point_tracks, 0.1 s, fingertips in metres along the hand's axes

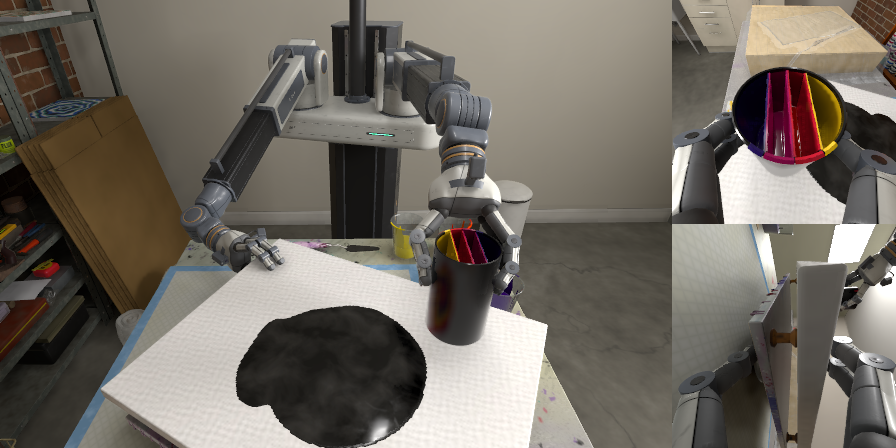R -121 103 774, 75 42 -50, 6 -81 -58, 57, tips 0 -34 145, 12 40 147, -12 40 147. L 160 66 503, -11 92 -38, -99 -6 15, 70, tips 0 47 146, 12 -40 147, -12 -42 147. Camera 1463, -2 -85 -53
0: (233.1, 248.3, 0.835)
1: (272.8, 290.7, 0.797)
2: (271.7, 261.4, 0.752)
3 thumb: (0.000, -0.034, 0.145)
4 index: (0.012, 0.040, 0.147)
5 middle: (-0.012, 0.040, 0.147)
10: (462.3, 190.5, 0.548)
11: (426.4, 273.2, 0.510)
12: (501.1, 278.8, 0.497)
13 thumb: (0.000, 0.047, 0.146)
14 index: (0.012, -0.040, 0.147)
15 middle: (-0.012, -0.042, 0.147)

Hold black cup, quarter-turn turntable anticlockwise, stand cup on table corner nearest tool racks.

0: (232.9, 248.0, 0.835)
1: (272.7, 291.6, 0.799)
2: (271.4, 259.8, 0.751)
3 thumb: (0.000, -0.039, 0.145)
4 index: (0.012, 0.043, 0.147)
5 middle: (-0.012, 0.043, 0.147)
10: (438.3, 182.2, 0.573)
11: (402.9, 259.3, 0.536)
12: (461.6, 265.9, 0.521)
13 thumb: (0.000, 0.029, 0.144)
14 index: (0.012, -0.026, 0.145)
15 middle: (-0.012, -0.028, 0.146)
